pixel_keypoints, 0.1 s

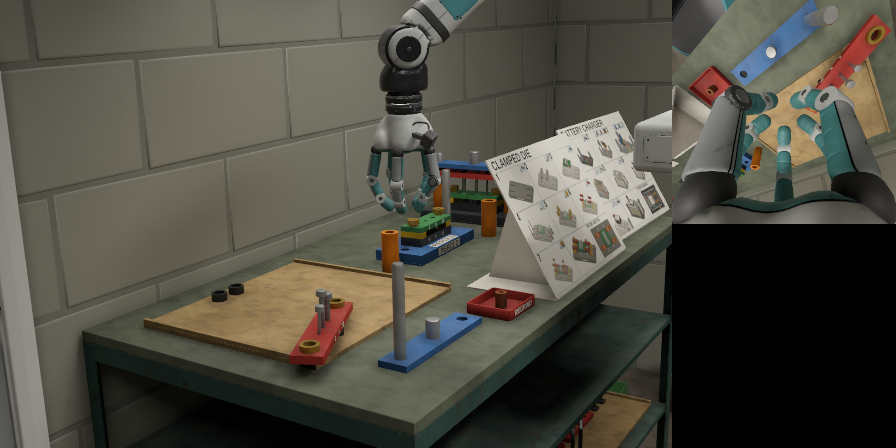R 116 -37 1414, 4 97 25, -81 -12 58, 34, tips 0 -25 147, 24 -8 147, 15 21 147, -15 21 147, -24 -8 147. Base. Camera 544, -4 -97 -23

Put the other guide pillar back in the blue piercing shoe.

R562365465579478464547473467t500499500i501500500m500500500r499500500l500500500 B500500500
